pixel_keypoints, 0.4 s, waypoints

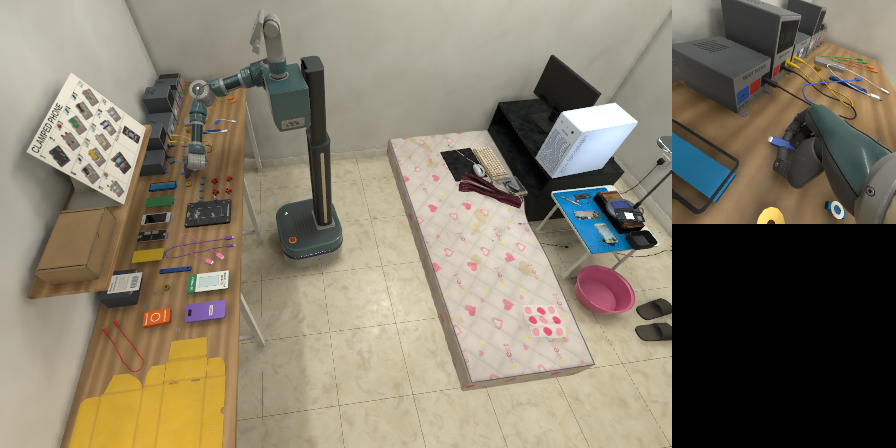R -758 -252 1835, -40 59 70, -28 -81 52, 1, tips 19 35 105, 19 57 108, 7 44 64, -10 41 57, -22 41 52. Base. Camera 1305, -1 -60 -80

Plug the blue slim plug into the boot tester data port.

R348391488345418491345415488t500507497i501492496m500502497r499501499l500501498 B500500500
